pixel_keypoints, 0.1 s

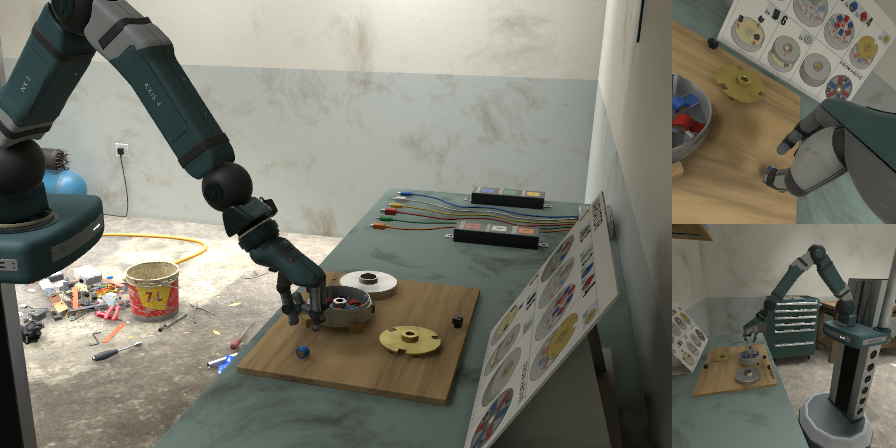R -49 149 1147, 5 92 39, 84 17 -51, 12, tips 15 27 125, 15 66 126, 7 44 74. Base. Camera 1382, 0 -95 -31

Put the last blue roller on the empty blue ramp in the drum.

R453551481451652485469661480t500500500i500500500m500500500 B500500500
